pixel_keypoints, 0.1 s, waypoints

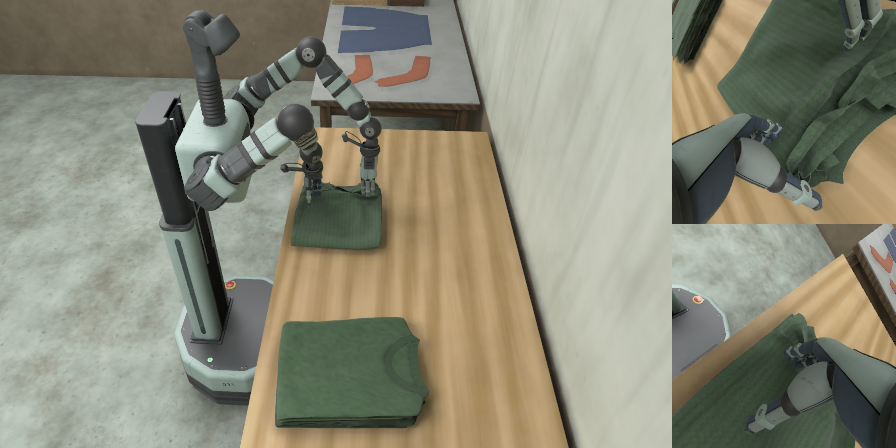R -83 -87 1770, -1 94 35, 7 -35 93, 81, tips 13 -11 103, 18 89 104, 4 90 105, -10 90 102. L 101 -146 1825, 4 39 92, 5 -92 39, 81, tips 12 10 103, 18 -88 104, 3 -89 105, -11 -90 102. Base. Camera 1188, -1 -74 -67

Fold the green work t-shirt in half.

R474405498472464500476451495t500500500i500500500m499500500r500500500 L528407498529415497528450499t500500500i500499500r500500500 B500500500
